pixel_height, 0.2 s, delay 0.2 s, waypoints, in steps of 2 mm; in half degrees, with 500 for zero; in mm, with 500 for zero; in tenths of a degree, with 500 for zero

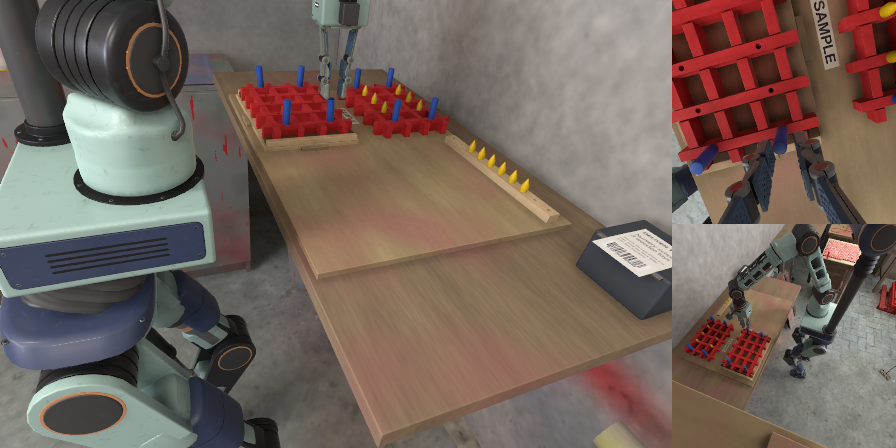R 24 285 865, 1 100 0, 93 -1 36, 24. Base. Camera 1273, 6 59 80, 100 -10 0

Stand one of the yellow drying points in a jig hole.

R345074507499499501501 B500500500
